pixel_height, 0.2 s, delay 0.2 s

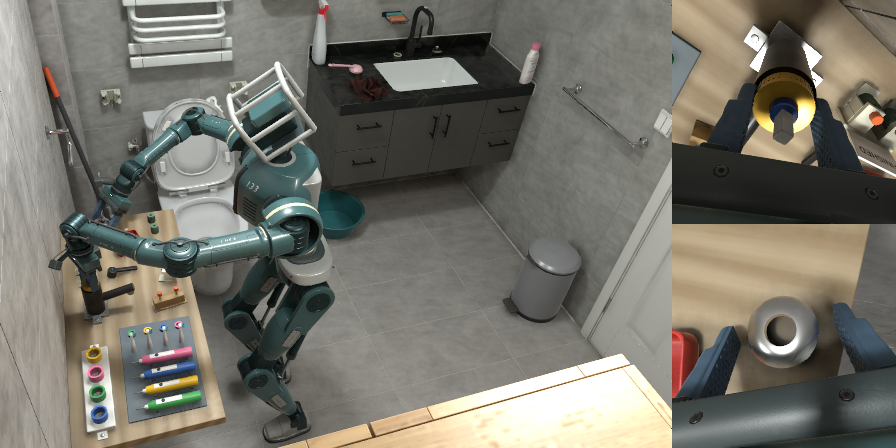R -665 1471 1632, -46 77 -44, -69 0 72, 79. L -584 1369 1267, 2 100 0, -69 1 72, 46. Base. Camera 1492, 6 65 76, 100 -9 0

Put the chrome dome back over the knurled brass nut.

R101222023500500500460 L089281123499502499514 B500500500
